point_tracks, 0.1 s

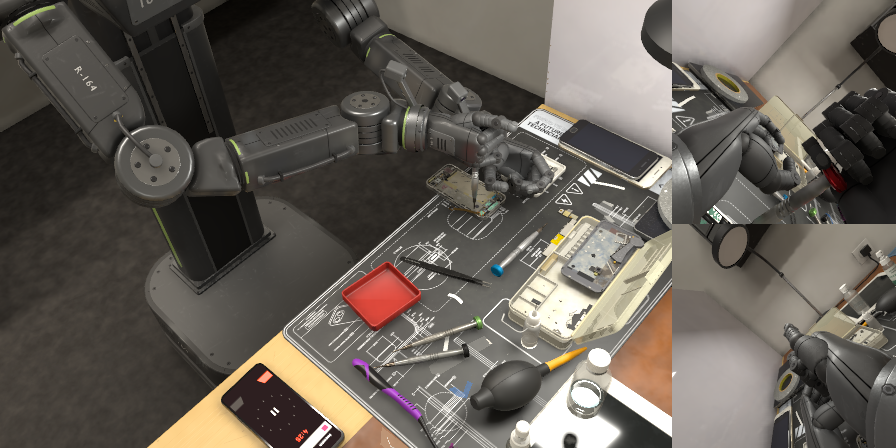R 237 -140 883, 93 -34 14, 34 69 -64, 0, tips 46 84 65, 19 39 48, 4 38 45, -11 35 39, -24 37 54. L 242 -41 902, -19 76 -62, -97 -7 22, 12, tips 14 -22 90, 15 -57 92, 6 -36 62, -9 -34 55, -18 -33 50. Base. Camera 763, -11 -65 -75
0: (431.9, 145.7, 0.867)
1: (511.2, 111.8, 0.889)
2: (519.0, 120.8, 0.876)
3: (0.046, 0.084, 0.065)
4: (0.019, 0.039, 0.048)
5: (0.004, 0.038, 0.045)
6: (-0.011, 0.035, 0.039)
7: (-0.024, 0.037, 0.054)
10: (517.4, 132.2, 0.977)
11: (503.5, 191.6, 0.905)
12: (527.7, 192.9, 0.898)
13: (0.014, -0.022, 0.090)
14: (0.015, -0.057, 0.092)
15: (0.006, -0.036, 0.062)
16: (-0.009, -0.034, 0.055)
17: (-0.018, -0.033, 0.050)
base: (0.000, 0.000, 0.000)

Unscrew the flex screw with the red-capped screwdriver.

0: (432.1, 146.5, 0.867)
1: (511.4, 112.7, 0.890)
2: (519.2, 121.7, 0.877)
4: (0.019, 0.041, 0.047)
5: (0.004, 0.040, 0.045)
6: (-0.011, 0.037, 0.038)
7: (-0.024, 0.037, 0.053)
14: (0.015, -0.056, 0.092)
15: (0.006, -0.036, 0.061)
17: (-0.018, -0.033, 0.049)
